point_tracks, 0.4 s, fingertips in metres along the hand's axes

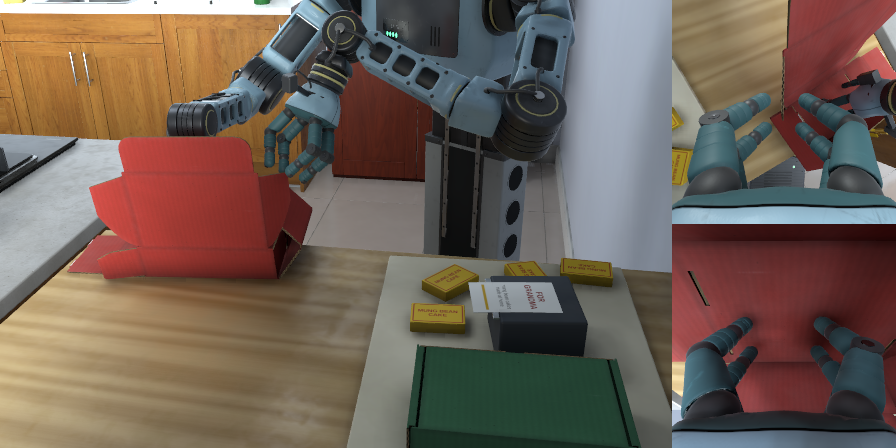R -237 43 1285, 2 97 26, 100 1 -10, 63, tips 19 -40 131, 19 39 131, -19 40 131, -19 -40 131. L -74 -89 1142, -41 91 3, -75 -36 55, 28, tips 19 23 131, 19 -21 130, -19 -22 130, -19 22 130. Base. Camera 616, -3 -90 -44
0: (195.6, 180.5, 1.254)
1: (176.9, 247.3, 1.289)
2: (223.2, 247.9, 1.280)
3 thumb: (0.019, -0.040, 0.131)
4 index: (0.019, 0.039, 0.131)
5 middle: (-0.019, 0.040, 0.131)
6 ring: (-0.019, -0.040, 0.131)
10: (319.0, 95.8, 1.139)
11: (276.4, 161.4, 1.155)
12: (298.4, 171.0, 1.128)
13 thumb: (0.019, 0.023, 0.131)
14 index: (0.019, -0.021, 0.130)
15 middle: (-0.019, -0.022, 0.130)
16 ring: (-0.019, 0.022, 0.130)
base: (0.000, 0.000, 0.000)

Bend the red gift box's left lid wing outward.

0: (196.8, 184.7, 1.258)
1: (176.0, 251.2, 1.292)
2: (226.3, 251.9, 1.283)
4 index: (0.019, 0.048, 0.131)
10: (311.9, 112.0, 1.139)
11: (273.9, 179.4, 1.149)
12: (286.0, 185.0, 1.135)
13 thumb: (0.019, 0.017, 0.130)
14 index: (0.019, -0.016, 0.130)
15 middle: (-0.019, -0.016, 0.129)
16 ring: (-0.019, 0.016, 0.129)
